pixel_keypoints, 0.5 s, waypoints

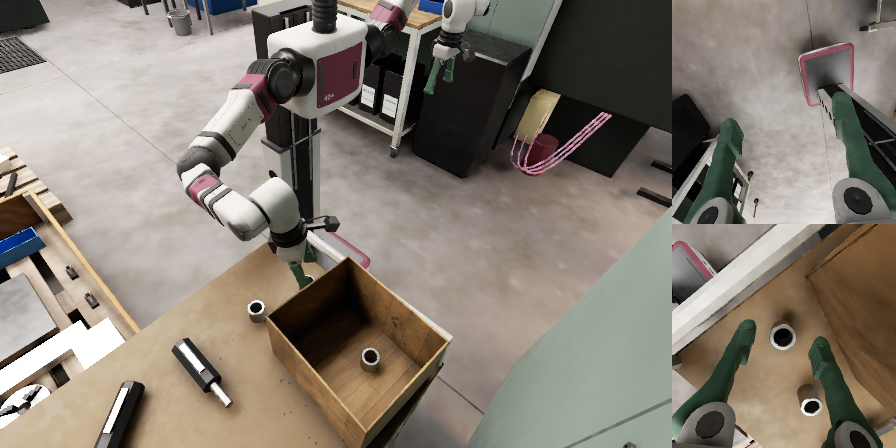R -61 101 775, 22 68 70, -4 73 -68, 62. L 321 -437 1123, -4 68 73, -68 52 -52, 100. Camera 1608, 4 -68 -73

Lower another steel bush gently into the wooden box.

R455537549 L611230500
